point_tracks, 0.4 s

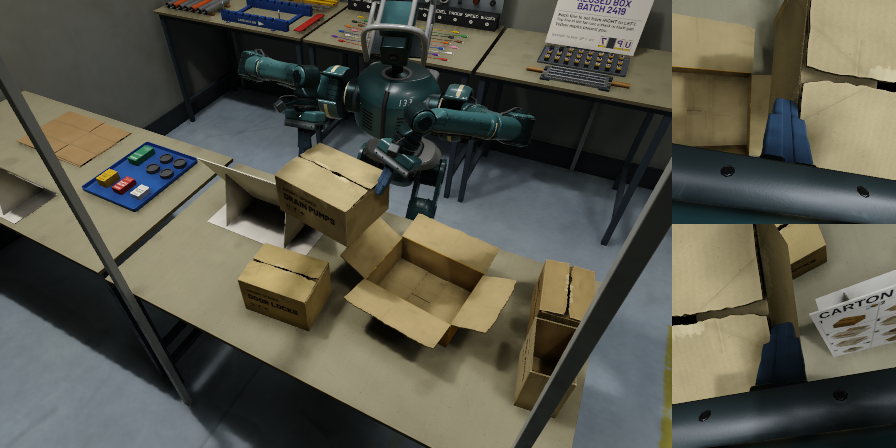R -93 -201 1328, -7 95 32, -79 -25 56, 0. L 114 -90 1204, -41 78 47, -69 -60 41, 0. Base. Camera 1170, -4 -72 -69
0: (304.1, 109.5, 1.289)
1: (304.9, 153.1, 1.322)
2: (299.6, 152.0, 1.333)
10: (400.9, 148.4, 1.148)
11: (376.2, 186.0, 1.208)
12: (381.8, 190.4, 1.200)
base: (0.000, 0.000, 0.000)

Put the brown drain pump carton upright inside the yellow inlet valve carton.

0: (305.5, 109.8, 1.288)
1: (307.3, 153.5, 1.319)
2: (301.9, 152.6, 1.330)
10: (398.6, 147.3, 1.151)
11: (373.2, 184.0, 1.213)
12: (378.7, 188.6, 1.205)
base: (0.000, 0.007, 0.002)
